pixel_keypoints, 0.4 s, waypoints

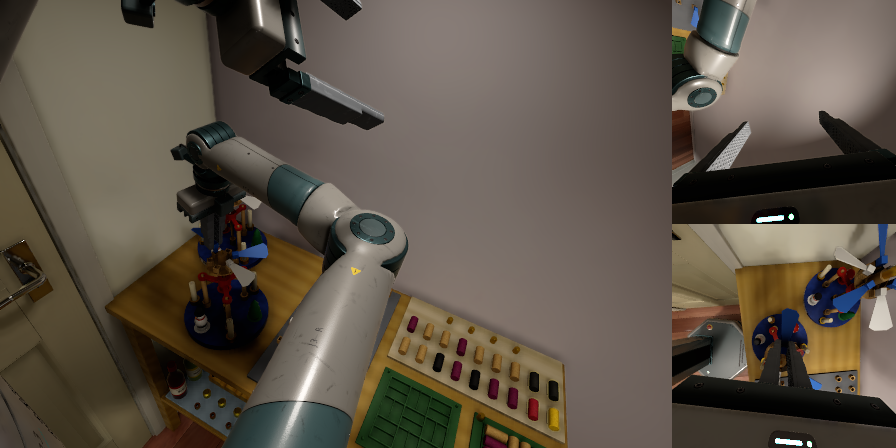R -276 37 802, -24 67 70, 62 -44 64, 12. L 24 -179 392, 63 4 78, -16 -97 18, 128. Base. Camera 1610, 12 -77 -63

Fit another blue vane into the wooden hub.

R378473511374532514381526505 L438172500 B500500500
